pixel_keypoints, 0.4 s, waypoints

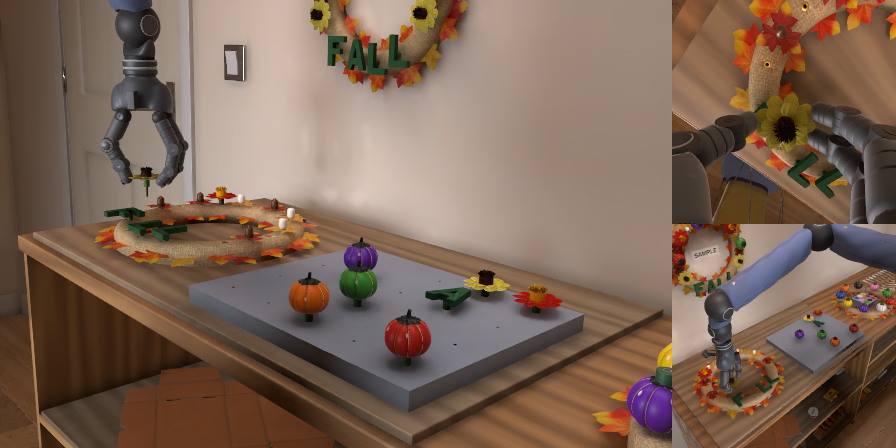R -350 -93 1334, -1 97 23, 99 4 -13, 51, tips 0 -37 176, 15 36 178, -15 36 178. Camera 372, 3 -97 -24

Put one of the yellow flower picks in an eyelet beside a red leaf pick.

R304347523291441523325443523t500501500i500499500m500499500
